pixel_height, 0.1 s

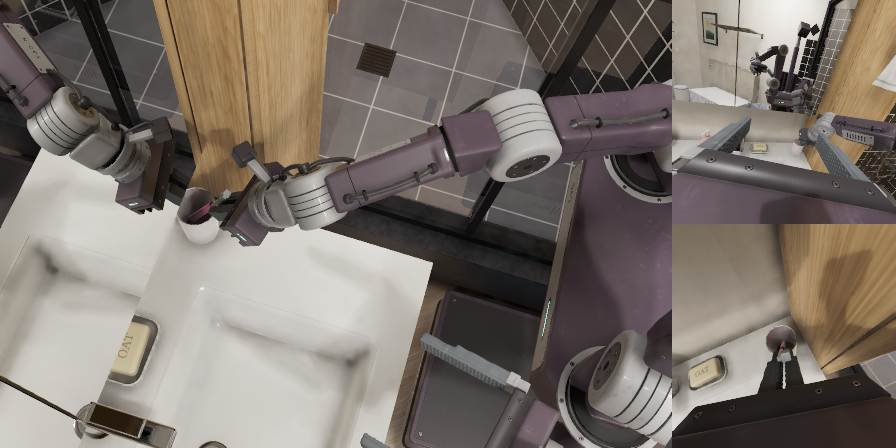R -114 1059 451, -52 81 28, 48 1 88, 7. L 112 785 132, -83 20 52, 53 1 85, 110. Camera 1196, 5 93 38, 100 -5 0

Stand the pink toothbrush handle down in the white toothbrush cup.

R219210127498500497493 L402393411500500500500
